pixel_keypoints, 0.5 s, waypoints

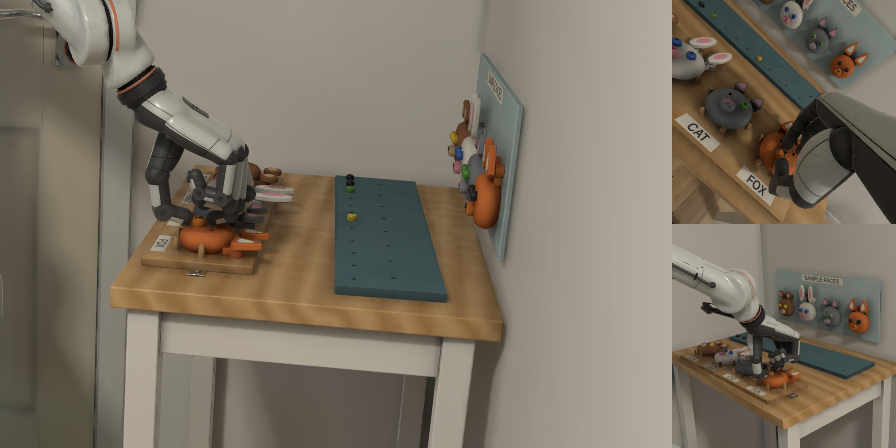R -181 5 1487, -8 96 28, 98 3 19, 6, tips 25 47 155, 26 86 156, 9 62 105, -14 57 93, -30 56 85. Base. Camera 460, 8 -96 -28

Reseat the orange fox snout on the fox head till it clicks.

R367377501355508502370509500t500503498i500495499m500500497r500501498l500500498 B500500500
